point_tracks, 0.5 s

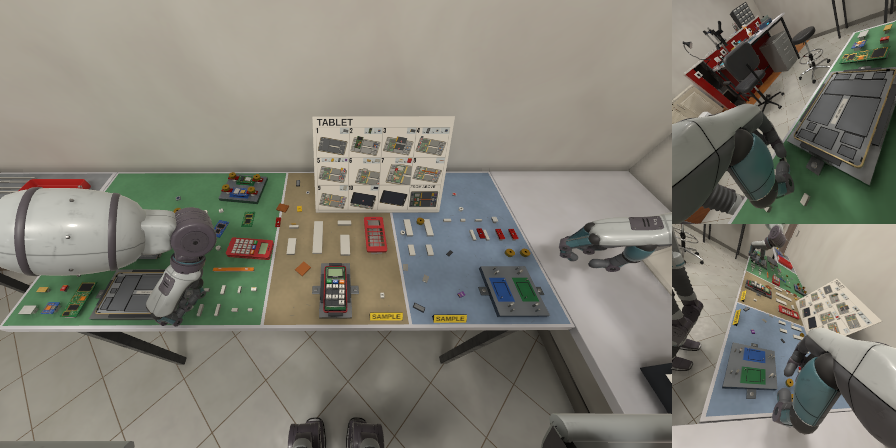R 578 88 598, 0 60 80, -90 -34 25, 12, tips 24 35 133, 26 80 135, 9 54 93. L -376 218 648, 0 60 80, 54 -67 50, 1, tips 24 -41 134, 27 -69 136, 8 -54 85. Base. Head 0 53. Camera 666, 0 -60 -80
0: (625.8, 231.2, 0.502)
1: (586.7, 262.8, 0.594)
2: (571.4, 257.7, 0.602)
3: (0.024, 0.035, 0.133)
4: (0.026, 0.080, 0.135)
5: (0.009, 0.054, 0.093)
10: (162.8, 289.8, 0.552)
11: (191.8, 304.6, 0.653)
12: (185.1, 311.4, 0.643)
13: (0.024, -0.041, 0.134)
14: (0.027, -0.069, 0.136)
15: (0.008, -0.054, 0.085)
base: (0.000, 0.000, 0.000)
head: (0.001, 0.921)

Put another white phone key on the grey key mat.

0: (626.1, 231.4, 0.502)
1: (586.9, 263.0, 0.594)
2: (571.6, 257.9, 0.602)
3: (0.024, 0.036, 0.133)
10: (202.9, 276.4, 0.527)
11: (227.0, 294.8, 0.627)
12: (219.6, 300.2, 0.619)
13: (0.025, -0.045, 0.132)
14: (0.028, -0.065, 0.134)
15: (0.008, -0.055, 0.081)
